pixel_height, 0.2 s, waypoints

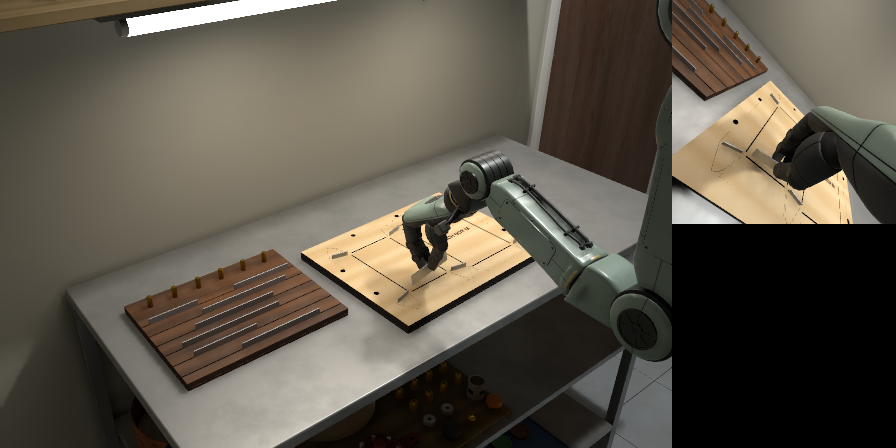R 174 730 1113, 11 99 9, -65 0 76, 0, tips 20 46 148, 30 63 150, 8 63 149, -14 52 67. Camera 798, 0 50 86, 100 1 0

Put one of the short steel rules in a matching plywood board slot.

R427263059494500495500t501509497i499497498m500496498r500500500
